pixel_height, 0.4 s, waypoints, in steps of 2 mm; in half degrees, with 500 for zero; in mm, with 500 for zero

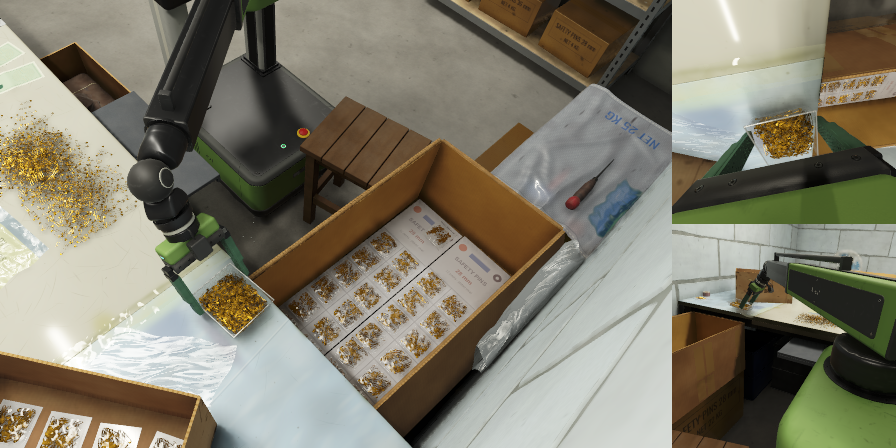R -153 926 421, 39 85 -36, 67 0 74, 103. Camera 1716, 7 85 53, 100 -8 0

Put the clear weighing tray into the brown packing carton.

R229288395501501500495
